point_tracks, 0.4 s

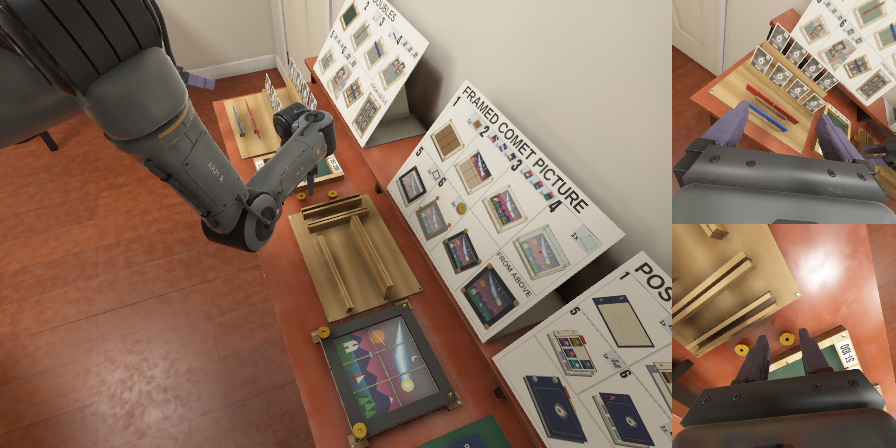R -90 -89 1041, 1 63 78, -100 1 1, 42. L -371 -394 1129, 76 3 65, 60 35 -72, 94. Base. Camera 807, -1 -62 -78
0: (295.7, 152.6, 0.947)
1: (311.9, 188.0, 1.040)
2: (287.7, 188.3, 1.041)
10: (157.0, 69.5, 1.051)
11: (209.7, 83.7, 1.088)
12: (194.7, 79.6, 1.170)
base: (0.000, 0.000, 0.000)

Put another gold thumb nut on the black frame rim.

0: (295.6, 153.4, 0.971)
1: (310.6, 185.0, 1.072)
2: (287.9, 190.9, 1.059)
10: (157.1, 69.6, 1.051)
11: (209.9, 83.7, 1.088)
12: (194.9, 79.7, 1.170)
